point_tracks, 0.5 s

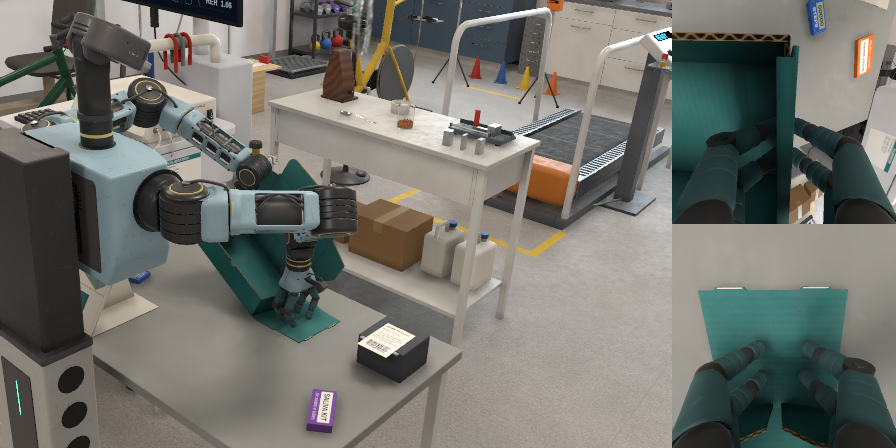R -98 221 1803, -7 91 42, -68 26 -69, 34, tips 19 -25 131, 19 25 131, -19 25 131, -19 -25 131. L -283 17 1923, -40 65 65, -63 -71 33, 3, tips 19 11 127, 19 -8 127, -19 -9 127, -19 11 127. Base. Camera 968, 7 -91 -41
0: (297.1, 270.5, 1.753)
1: (302.6, 310.2, 1.821)
2: (286.7, 318.0, 1.784)
3: (0.019, -0.025, 0.131)
4: (0.019, 0.025, 0.131)
5: (-0.019, 0.025, 0.131)
6: (-0.019, -0.025, 0.131)
10: (240.0, 198.3, 1.846)
11: (222.8, 226.3, 1.927)
12: (228.0, 232.7, 1.920)
13: (0.019, 0.011, 0.127)
14: (0.019, -0.008, 0.127)
15: (-0.019, -0.009, 0.127)
16: (-0.019, 0.011, 0.127)
base: (0.000, 0.000, 0.000)

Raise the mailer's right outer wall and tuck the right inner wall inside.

0: (304.7, 255.1, 1.728)
1: (308.6, 296.9, 1.794)
2: (290.0, 302.2, 1.761)
5: (-0.019, 0.026, 0.131)
10: (225.9, 214.4, 1.905)
11: (214.8, 247.6, 1.978)
12: (219.5, 252.0, 1.969)
13: (0.019, -0.001, 0.121)
14: (0.019, 0.013, 0.114)
15: (-0.019, 0.012, 0.114)
16: (-0.019, -0.013, 0.113)
